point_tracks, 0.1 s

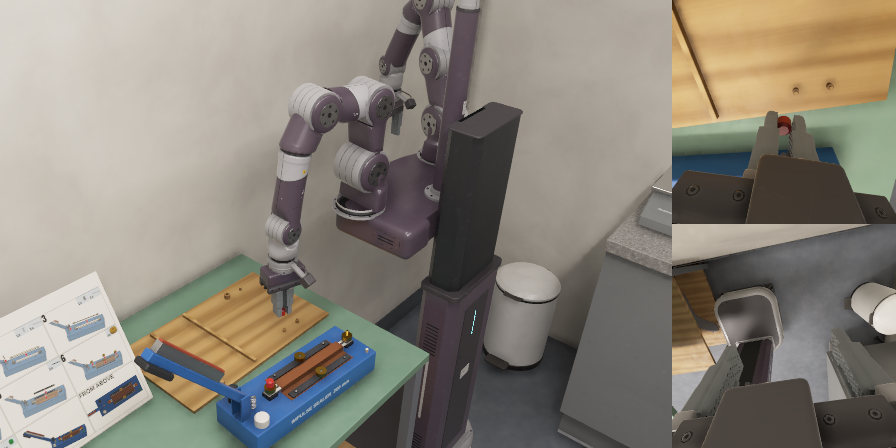R 154 -272 2168, -5 86 51, 62 -38 69, 94. L -127 199 1664, -5 85 53, 85 -24 47, 15. Base. Camera 1127, 5 -86 -51
0: (388.2, 97.5, 2.107)
1: (374.1, 140.0, 2.129)
2: (395.4, 129.2, 2.208)
10: (281.8, 266.0, 1.601)
11: (287.7, 305.4, 1.672)
12: (274.6, 309.7, 1.656)
base: (0.000, 0.000, 0.000)

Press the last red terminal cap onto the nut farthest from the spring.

0: (388.3, 97.4, 2.107)
1: (374.2, 139.9, 2.129)
2: (395.4, 129.2, 2.208)
10: (298.8, 269.4, 1.567)
11: (301.9, 310.7, 1.634)
12: (294.2, 313.3, 1.625)
